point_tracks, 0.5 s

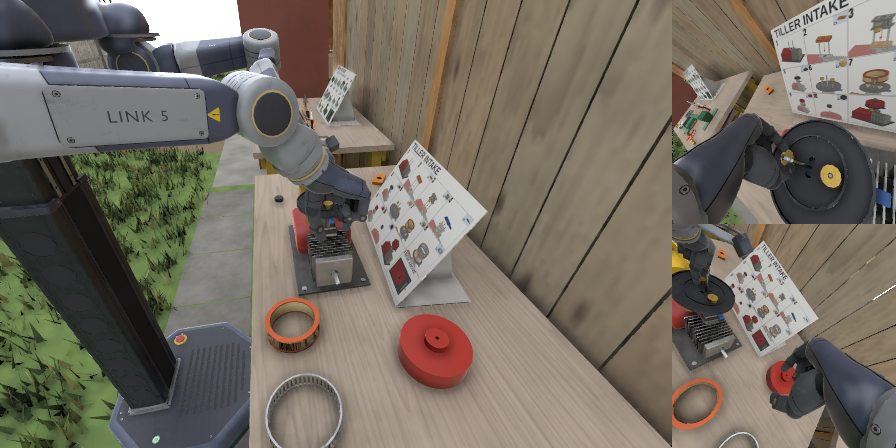R -3 7 493, -1 83 56, 80 -33 50, 22, tips 15 21 124, 15 72 126, 6 44 74, -10 40 66, -21 39 59. L -35 -97 830, 0 83 56, -53 47 -70, 8, tips 13 -30 124, 16 -63 125, 6 -44 64, -10 -41 57, -21 -40 52. Base. Camera 606, 1 -83 -56
0: (334.3, 158.1, 0.425)
1: (323.0, 231.6, 0.482)
2: (343.3, 223.0, 0.503)
3: (0.015, 0.021, 0.124)
4: (0.015, 0.072, 0.126)
5: (0.006, 0.044, 0.074)
6: (-0.010, 0.040, 0.066)
7: (-0.021, 0.039, 0.059)
10: (321.6, 145.8, 0.763)
11: (319.7, 190.0, 0.820)
12: (325.3, 186.0, 0.840)
13: (0.013, -0.030, 0.124)
14: (0.016, -0.063, 0.125)
15: (0.006, -0.044, 0.064)
16: (-0.010, -0.041, 0.057)
17: (-0.021, -0.040, 0.052)
base: (0.000, 0.000, 0.000)

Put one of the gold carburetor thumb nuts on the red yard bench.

0: (334.0, 158.1, 0.426)
1: (322.7, 231.4, 0.483)
2: (343.0, 222.9, 0.504)
3: (0.015, 0.022, 0.125)
7: (-0.021, 0.039, 0.060)
10: (321.8, 145.6, 0.764)
11: (321.1, 189.2, 0.823)
12: (323.9, 186.1, 0.839)
13: (0.018, -0.048, 0.119)
14: (0.018, -0.049, 0.120)
15: (0.006, -0.045, 0.063)
16: (-0.010, -0.043, 0.056)
17: (-0.021, -0.041, 0.052)
